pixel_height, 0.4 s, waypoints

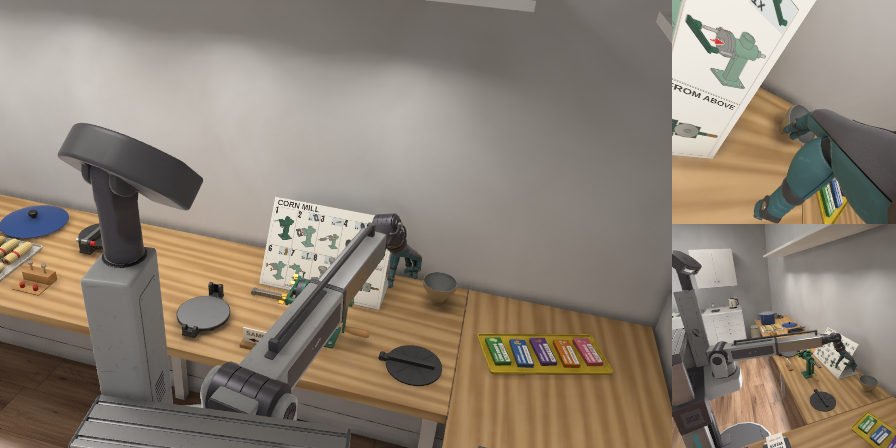R 271 1143 1612, 3 97 -25, 70 16 70, 93, tips 15 -10 122, 24 104 119, 6 105 123, -8 32 78, -18 32 70. Base. Camera 1285, 3 51 86, 100 -5 0

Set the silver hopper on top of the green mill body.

R409273137492463460500t500500500i500500500m500500500r500500499l501500500 B500500500
